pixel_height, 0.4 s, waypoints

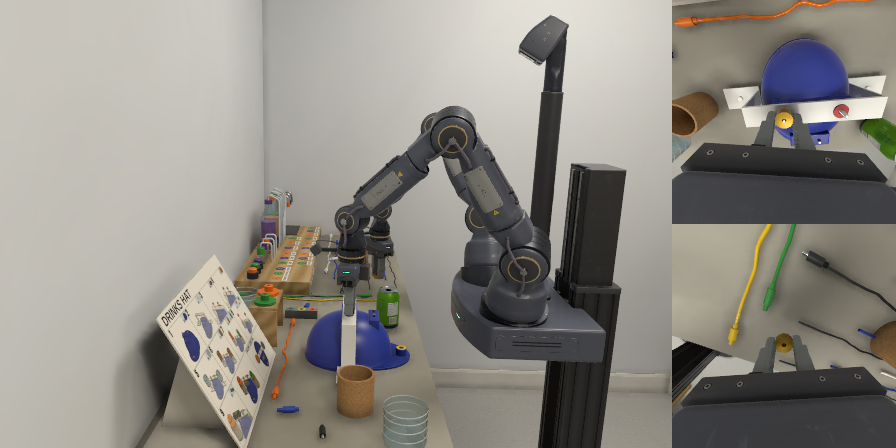R 150 580 1847, -1 100 0, -46 0 89, 25. L 43 504 1328, 0 100 -1, 21 1 98, 24. Base. Camera 648, 0 22 98, 100 -2 0

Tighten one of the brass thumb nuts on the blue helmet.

R377273069500501500476 L349307144500602499476 B500499500
